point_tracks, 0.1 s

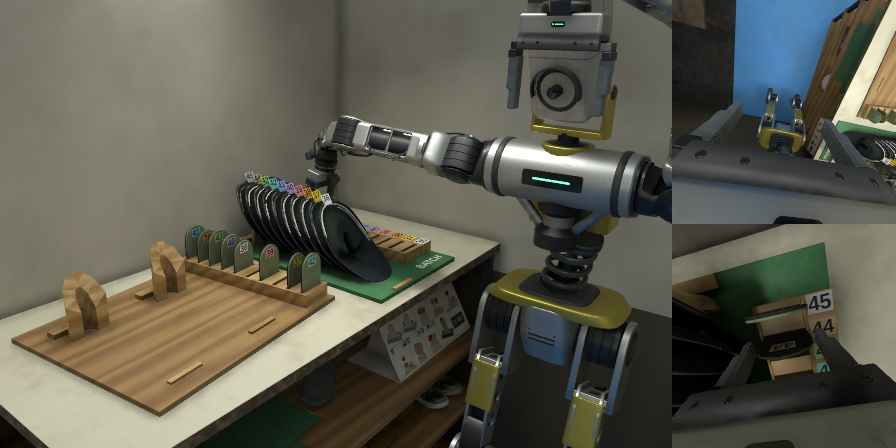R -54 -62 1840, -17 89 43, 63 -24 74, 82. L 310 -171 833, -1 95 31, -78 -21 60, 110. Base. Camera 628, 1 -95 -31
0: (323.9, 167.9, 1.789)
1: (307.0, 206.9, 1.802)
2: (328.1, 200.0, 1.878)
10: (564.5, 13.0, 0.795)
11: (509.6, 99.1, 0.871)
12: (601.2, 106.7, 0.794)
base: (0.000, 0.000, 0.000)

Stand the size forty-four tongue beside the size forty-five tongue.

0: (323.9, 168.0, 1.789)
1: (306.6, 207.2, 1.801)
2: (328.4, 200.0, 1.879)
